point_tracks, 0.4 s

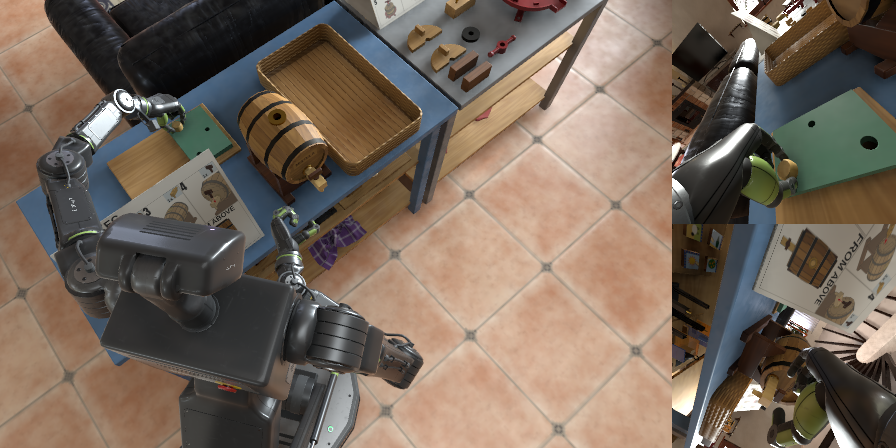R -81 -26 1271, 57 -66 49, -82 -50 28, 30, tips 16 16 107, 16 78 108, 6 43 74, -10 40 66, -21 39 59. L -473 -293 1501, 5 41 91, -64 72 -28, 13, tips 15 -27 124, 15 -66 125, 7 -44 67, -10 -40 60, -21 -40 54. Base. Camera 2035, -4 -41 -91
0: (272.6, 245.2, 1.213)
1: (310.8, 217.7, 1.264)
2: (294.9, 207.8, 1.278)
3: (0.016, 0.016, 0.107)
4: (0.016, 0.078, 0.108)
5: (0.006, 0.043, 0.074)
6: (-0.010, 0.040, 0.066)
7: (-0.021, 0.039, 0.059)
10: (161.3, 98.9, 1.392)
11: (172.0, 127.9, 1.497)
12: (180.0, 120.7, 1.506)
13: (0.015, -0.027, 0.124)
14: (0.015, -0.066, 0.125)
15: (0.007, -0.044, 0.067)
16: (-0.010, -0.040, 0.060)
17: (-0.021, -0.040, 0.054)
base: (0.000, 0.000, 0.000)

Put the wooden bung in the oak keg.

0: (272.6, 245.2, 1.213)
1: (310.9, 217.7, 1.264)
2: (294.9, 207.8, 1.278)
3: (0.016, 0.015, 0.107)
5: (0.006, 0.043, 0.075)
10: (159.3, 90.7, 1.357)
11: (172.0, 119.6, 1.464)
12: (177.0, 115.1, 1.469)
13: (0.017, -0.044, 0.119)
14: (0.018, -0.050, 0.121)
15: (0.007, -0.044, 0.064)
16: (-0.010, -0.041, 0.057)
17: (-0.021, -0.041, 0.052)
